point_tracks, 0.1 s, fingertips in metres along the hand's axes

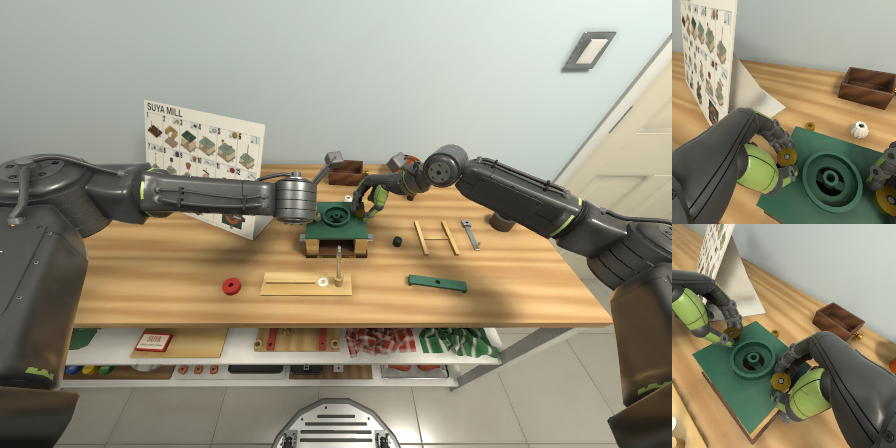R 63 -28 588, -42 76 49, -44 -65 62, 19, tips 14 29 123, 24 63 125, 6 64 125, -10 40 62, -21 40 56. L -60 -26 587, 34 38 86, 69 52 -50, 19, tips 15 -30 124, 24 -63 125, 7 -65 125, -10 -40 61, -21 -39 55. Base. Head 0 46. Camera 500, 0 -70 -72
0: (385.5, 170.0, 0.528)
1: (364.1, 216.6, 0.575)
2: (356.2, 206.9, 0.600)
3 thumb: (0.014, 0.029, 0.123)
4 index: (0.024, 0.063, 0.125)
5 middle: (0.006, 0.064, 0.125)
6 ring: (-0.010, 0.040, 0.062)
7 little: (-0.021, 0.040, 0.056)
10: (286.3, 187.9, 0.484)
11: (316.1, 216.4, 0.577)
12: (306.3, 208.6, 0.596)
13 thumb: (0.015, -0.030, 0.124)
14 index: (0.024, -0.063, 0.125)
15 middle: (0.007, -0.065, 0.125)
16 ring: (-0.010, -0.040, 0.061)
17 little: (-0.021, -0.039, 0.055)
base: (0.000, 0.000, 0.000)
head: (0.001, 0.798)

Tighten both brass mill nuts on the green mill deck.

0: (386.9, 171.3, 0.525)
1: (362.2, 215.0, 0.580)
2: (358.2, 208.7, 0.595)
3 thumb: (0.018, 0.053, 0.114)
4 index: (0.021, 0.050, 0.120)
5 middle: (0.006, 0.051, 0.120)
6 ring: (-0.010, 0.040, 0.059)
7 little: (-0.021, 0.040, 0.054)
10: (284.6, 186.6, 0.486)
11: (313.7, 215.0, 0.580)
12: (308.5, 209.9, 0.592)
13 thumb: (0.018, -0.059, 0.112)
14 index: (0.022, -0.049, 0.120)
15 middle: (0.006, -0.051, 0.119)
16 ring: (-0.010, -0.040, 0.059)
17 little: (-0.021, -0.039, 0.053)
head: (0.002, 0.798)
